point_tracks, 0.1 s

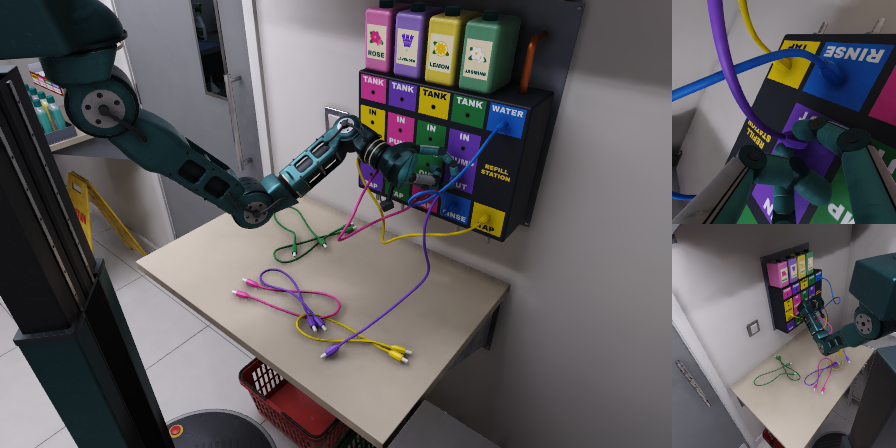R 246 -94 995, 96 26 10, 8 -60 80, 23, tips 0 29 106, 16 9 152, -10 6 148. Base. Camera 1713, -2 -83 -56
0: (397.8, 162.9, 0.983)
1: (452.9, 183.9, 0.977)
2: (450.6, 173.2, 1.012)
3: (0.000, 0.029, 0.106)
4: (0.016, 0.009, 0.152)
5: (-0.010, 0.006, 0.148)
base: (0.000, 0.000, 0.000)

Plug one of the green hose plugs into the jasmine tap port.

0: (402.2, 160.2, 0.997)
1: (455.9, 178.5, 1.000)
2: (454.0, 171.8, 1.023)
4: (-0.007, -0.004, 0.137)
5: (0.010, -0.005, 0.133)
